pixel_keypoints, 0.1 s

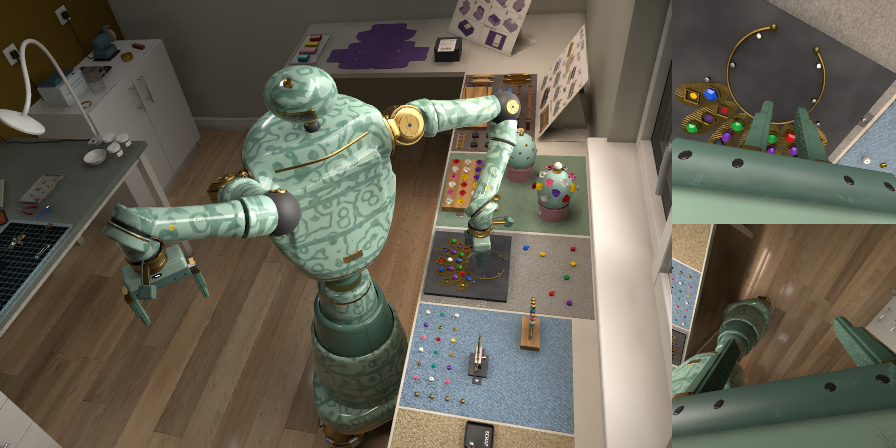R -313 156 1106, 16 71 68, -89 41 -21, 110. L 442 106 1750, 16 71 68, -7 70 -71, 26. Base. Camera 1397, -16 -71 -68

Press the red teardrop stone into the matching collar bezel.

R316556500 L661517483662566483657550484 B500500500
